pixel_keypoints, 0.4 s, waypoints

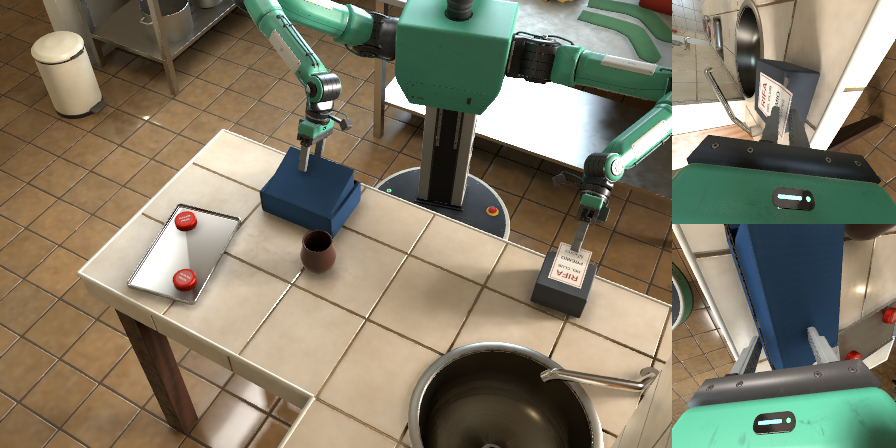R -68 -166 1867, -17 86 49, -46 37 -81, 69. L 577 56 1683, -36 93 -8, 27 18 95, 14. Base. Camera 1404, -2 -66 -75

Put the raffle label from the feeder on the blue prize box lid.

R481348504487394511468418511 L755457491738528487738526495 B500500500
